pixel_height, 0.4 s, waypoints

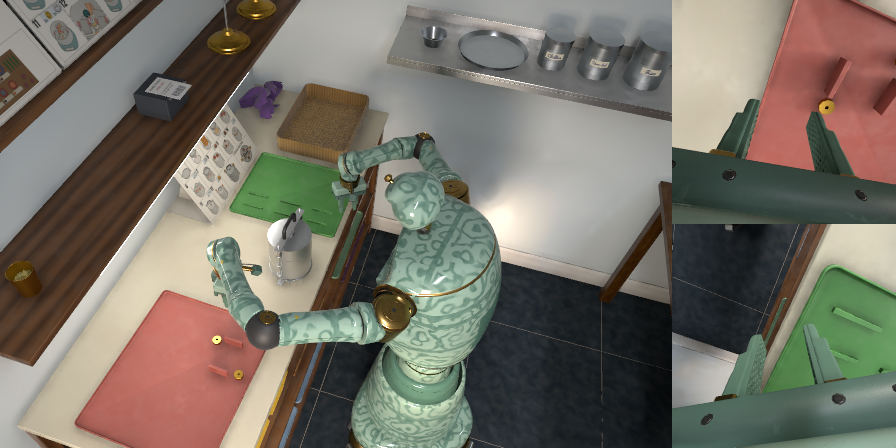R 94 1463 1358, 0 100 -1, -94 -1 -33, 38. L -259 1414 940, 0 100 -1, -23 -1 -97, 48. Base. Camera 1556, 3 75 66, 100 -4 0

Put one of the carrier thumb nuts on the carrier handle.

R347207093 L215332054500493501500 B500500500
